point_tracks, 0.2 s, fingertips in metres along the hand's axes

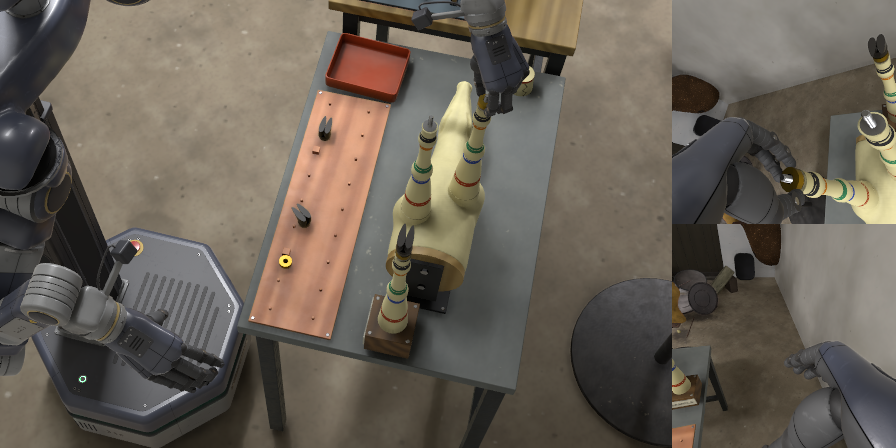R -220 173 1498, 33 10 94, 72 62 -32, 96, tips 15 -12 123, 21 106 124, 4 106 125, -13 107 122, -28 104 102. L 253 -207 1670, 5 41 91, -39 -83 39, 19, tips 18 -28 124, 24 -65 126, 5 -58 124, -10 -43 56, -22 -42 51. Base. Camera 1847, 1 -47 -88
0: (146.3, 340.0, 1.386)
1: (161.5, 313.9, 1.517)
2: (213.8, 364.8, 1.480)
3 thumb: (0.015, -0.012, 0.123)
4 index: (0.021, 0.106, 0.124)
5 middle: (0.004, 0.106, 0.125)
6 ring: (-0.013, 0.107, 0.122)
7 little: (-0.028, 0.104, 0.102)
10: (493.5, 58.3, 1.561)
11: (481.9, 89.2, 1.678)
12: (492.3, 107.6, 1.662)
13 thumb: (0.018, -0.028, 0.124)
14 index: (0.024, -0.065, 0.126)
15 middle: (0.005, -0.058, 0.124)
16 ring: (-0.010, -0.043, 0.056)
17 little: (-0.022, -0.042, 0.051)
base: (0.000, 0.000, 0.000)

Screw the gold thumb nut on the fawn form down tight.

0: (146.2, 340.2, 1.386)
1: (161.5, 314.1, 1.517)
2: (213.7, 364.9, 1.480)
10: (493.0, 58.8, 1.560)
11: (480.6, 88.2, 1.678)
12: (492.2, 108.9, 1.661)
13 thumb: (0.017, -0.025, 0.124)
14 index: (0.023, -0.068, 0.126)
15 middle: (0.005, -0.062, 0.124)
17 little: (-0.021, -0.041, 0.051)
